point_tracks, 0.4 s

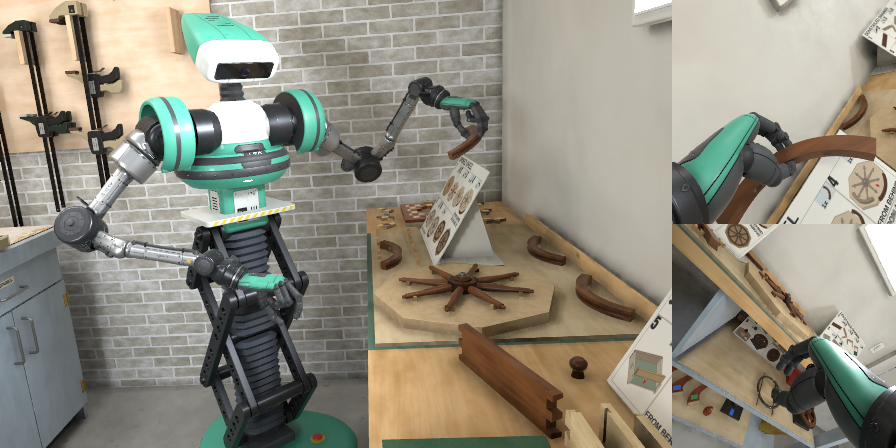R -113 216 1240, 44 90 4, 89 -43 -13, 26, tips 15 26 124, 24 67 125, 6 67 125, -10 40 66, -21 39 60. L 394 -254 1509, 37 93 2, -74 29 60, 18, tips 16 -30 124, 24 -63 125, 7 -63 125, -10 -43 56, -22 -41 51. Base. Camera 1344, -7 -97 -23
0: (263.8, 269.8, 1.235)
1: (278.0, 319.7, 1.243)
2: (295.4, 311.6, 1.237)
3: (0.015, 0.026, 0.124)
4: (0.024, 0.067, 0.125)
5: (0.006, 0.067, 0.125)
6: (-0.010, 0.040, 0.066)
7: (-0.021, 0.039, 0.060)
10: (458.0, 94.2, 1.507)
11: (467.7, 136.1, 1.520)
12: (479.7, 130.9, 1.497)
13: (0.016, -0.030, 0.124)
14: (0.024, -0.063, 0.125)
15: (0.007, -0.063, 0.125)
16: (-0.010, -0.043, 0.056)
17: (-0.022, -0.041, 0.051)
base: (0.000, 0.000, 0.000)

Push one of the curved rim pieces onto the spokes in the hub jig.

0: (263.7, 269.7, 1.235)
1: (277.9, 319.6, 1.243)
2: (295.3, 311.5, 1.238)
3: (0.015, 0.027, 0.124)
5: (0.006, 0.068, 0.125)
6: (-0.010, 0.041, 0.066)
10: (457.9, 94.1, 1.507)
11: (469.9, 135.0, 1.516)
12: (477.2, 131.9, 1.502)
13: (0.018, -0.048, 0.119)
14: (0.023, -0.054, 0.123)
15: (0.006, -0.055, 0.122)
base: (0.085, -0.068, 0.057)
